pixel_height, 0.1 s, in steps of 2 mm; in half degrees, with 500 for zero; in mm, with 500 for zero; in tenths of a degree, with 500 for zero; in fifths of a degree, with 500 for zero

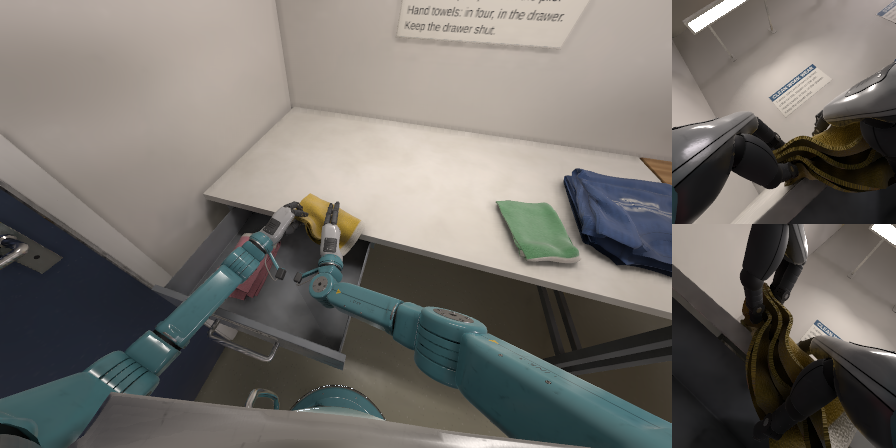R -12 558 445, 10 62 78, 7 -79 61, 96, tips 14 -6 124, 23 125 115, 4 131 119. L -101 499 450, 43 57 70, -30 82 -48, 5, tips 14 -35 124, 22 -54 127, 2 -55 127. Base. Head 5 50. Camera 1350, 0 77 64, 100 0 0

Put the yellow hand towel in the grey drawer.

R332231396500500500500t500500500i500502498m500500500 L301215425500500500496t506462481i497529485m503516491 B500500500
